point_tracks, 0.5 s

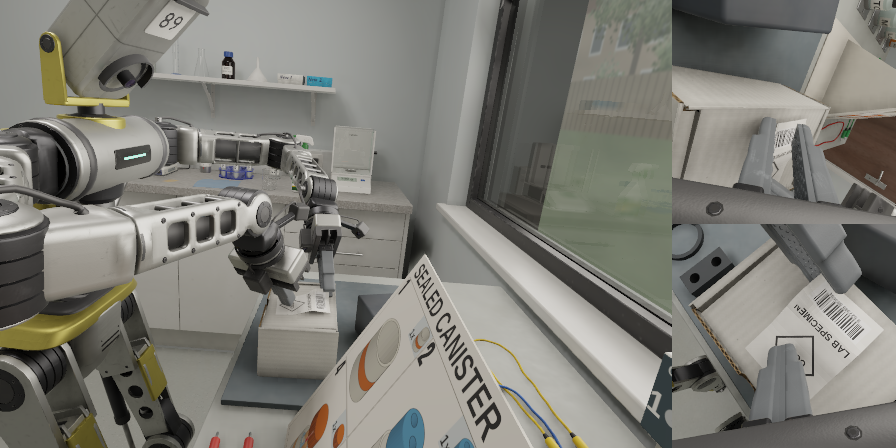R -83 123 693, 19 67 71, 89 19 -42, 0. L -15 112 722, 9 85 -52, 18 -53 -83, 15. Base. Camera 424, 8 -96 -27
0: (263.5, 251.7, 0.607)
1: (281.0, 294.5, 0.697)
2: (291.0, 297.6, 0.688)
10: (321.7, 228.6, 0.785)
11: (328.3, 282.7, 0.708)
12: (325.0, 290.7, 0.737)
base: (0.000, 0.000, 0.000)

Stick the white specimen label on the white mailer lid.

0: (264.7, 252.9, 0.607)
1: (281.5, 295.8, 0.697)
2: (291.7, 299.1, 0.688)
10: (325.7, 216.7, 0.820)
11: (332.2, 267.3, 0.743)
12: (328.8, 275.6, 0.773)
